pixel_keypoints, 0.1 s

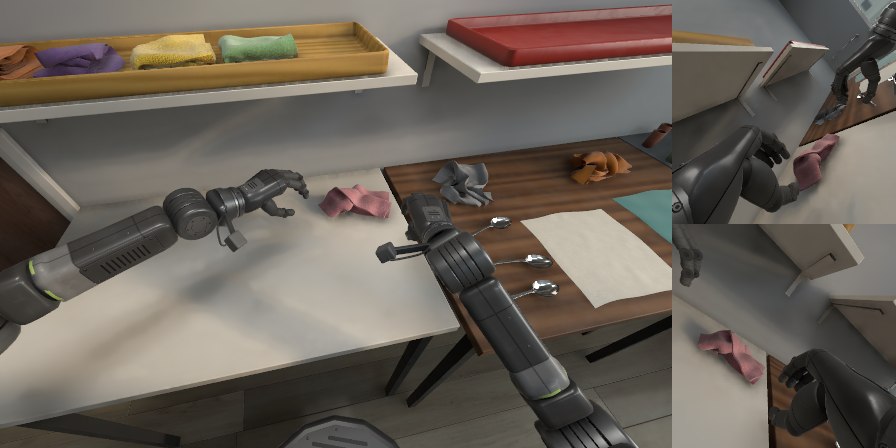R 162 -4 606, 0 22 98, -2 -98 22, 36, tips 15 22 124, 21 72 125, 4 72 125, -12 73 121, -28 75 110. L -90 -49 619, 47 23 85, -59 80 11, 36, tips 15 -22 125, 21 -72 126, 4 -73 125, -12 -72 122, -28 -75 109. Base. Head 8 42. Camera 542, -1 -68 -74

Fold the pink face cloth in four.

R578474544564514536562475536t500499500i500500500m500500500r500500500l500500500 L434431552461473544476442542t500500500i500500500m500500500r500500500l500500500 B500500500 E501500
